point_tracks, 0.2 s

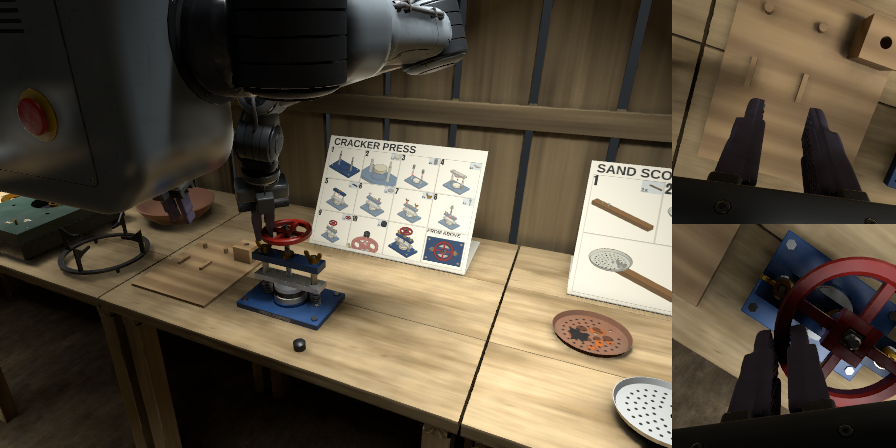R -146 15 965, -6 78 63, 96 -13 26, 12. L -359 -20 1120, 12 75 65, 95 12 -30, 31. Base. Camera 595, -2 -91 -42
0: (260.2, 181.0, 0.889)
1: (254.5, 231.7, 0.960)
2: (270.5, 229.5, 0.969)
10: (162.8, 172.4, 1.041)
11: (190.2, 215.6, 1.112)
12: (171.8, 213.2, 1.127)
base: (0.000, 0.000, 0.000)

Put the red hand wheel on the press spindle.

0: (260.4, 180.8, 0.890)
1: (251.0, 232.0, 0.959)
2: (274.5, 228.7, 0.971)
10: (163.0, 172.2, 1.041)
11: (190.4, 215.4, 1.112)
12: (172.0, 213.0, 1.128)
